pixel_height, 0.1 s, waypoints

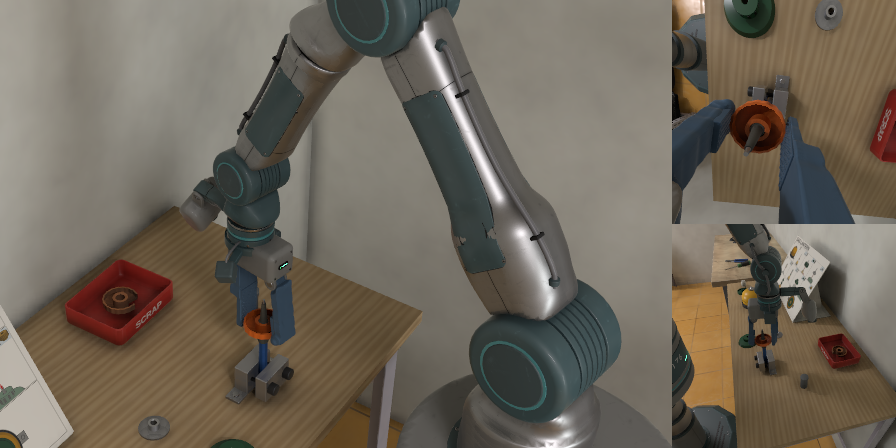R -69 1049 1168, -1 100 -2, -76 0 65, 54. Base. Camera 1168, 3 60 80, 100 -5 0

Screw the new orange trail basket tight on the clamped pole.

R257312119501561499490 B501500500
